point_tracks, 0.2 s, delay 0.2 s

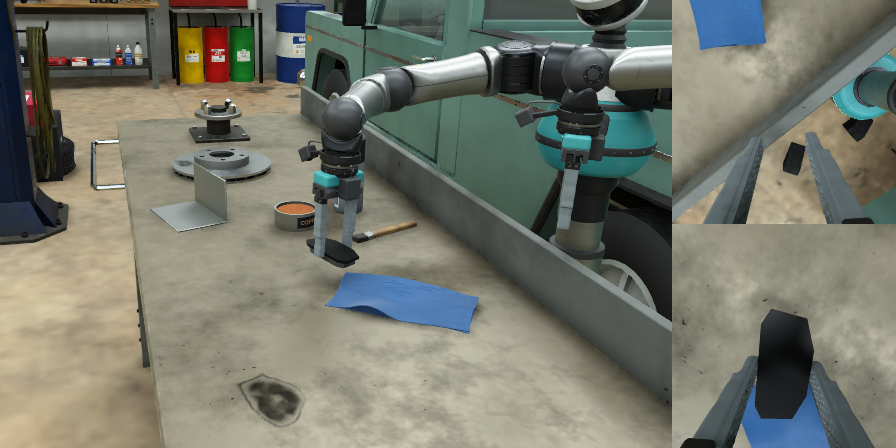R -5 40 1248, -7 94 33, 77 -16 61, 51. L 364 -13 1129, -4 94 35, 29 -33 90, 42. Camera 542, 3 -93 -36
0: (337.4, 180.2, 1.209)
1: (316.4, 249.3, 1.226)
2: (347.6, 242.3, 1.270)
10: (574.8, 141.4, 1.087)
11: (563.2, 209.0, 1.157)
12: (563.1, 221.3, 1.101)

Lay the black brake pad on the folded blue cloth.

0: (383.4, 192.3, 1.156)
1: (369.0, 266.0, 1.169)
2: (385.8, 255.7, 1.219)
10: (574.9, 141.5, 1.087)
11: (563.3, 209.1, 1.157)
12: (563.2, 221.4, 1.101)
